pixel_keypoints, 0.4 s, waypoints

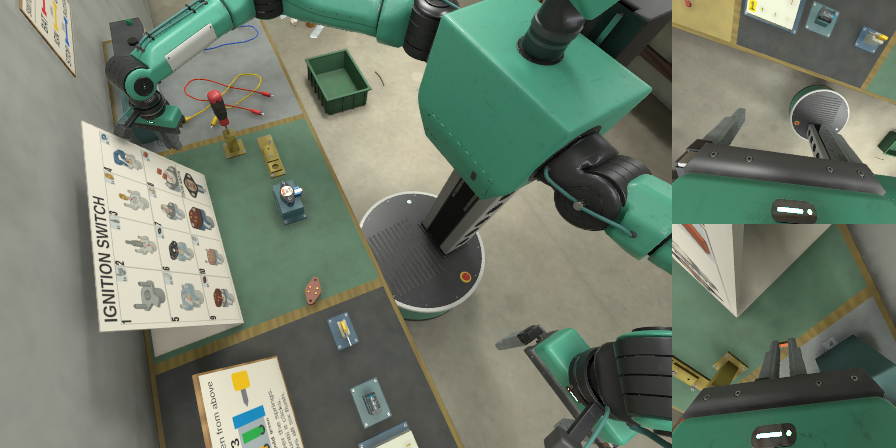R -426 -208 864, -3 44 90, -99 -15 4, 13. L 280 225 467, -3 44 90, -49 -79 37, 110. Base. Camera 765, 3 -44 -90

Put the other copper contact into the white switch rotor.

R357327396379387407371379413 L758735500665672500730805500 B500500500
